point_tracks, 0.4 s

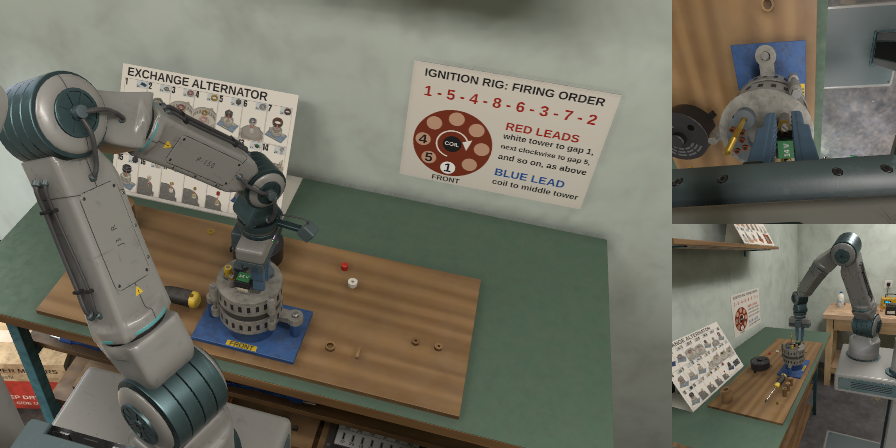R -132 97 1240, -4 74 67, -23 64 -73, 15. Base. Camera 1087, 4 -74 -67
0: (258.3, 227.8, 1.160)
1: (263.4, 271.1, 1.253)
2: (257.3, 284.9, 1.228)
base: (0.000, 0.000, 0.000)

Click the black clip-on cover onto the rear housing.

0: (257.7, 216.2, 1.145)
1: (262.8, 260.9, 1.238)
2: (256.7, 274.7, 1.212)
